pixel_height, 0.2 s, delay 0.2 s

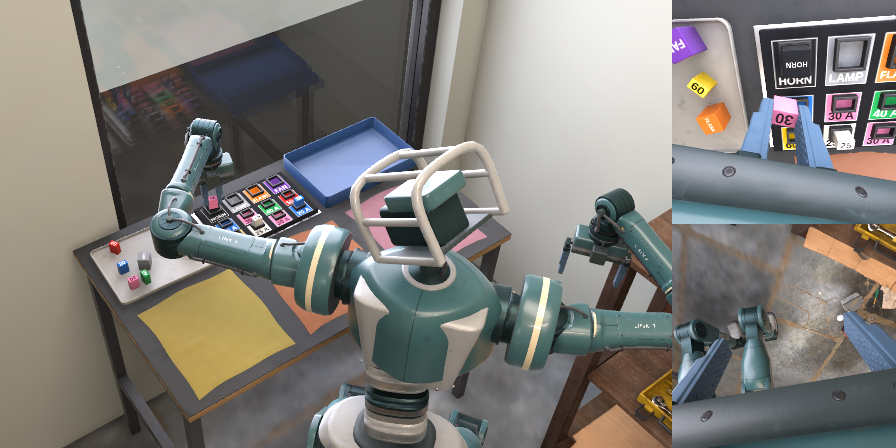R 605 1340 1222, 0 100 0, 95 0 -31, 110. L -265 1396 1501, 0 100 0, 94 0 34, 22. Base. Camera 1493, 2 70 71, 100 -3 0

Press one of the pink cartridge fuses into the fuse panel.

R588273153 L238194097500474500478 B500500500
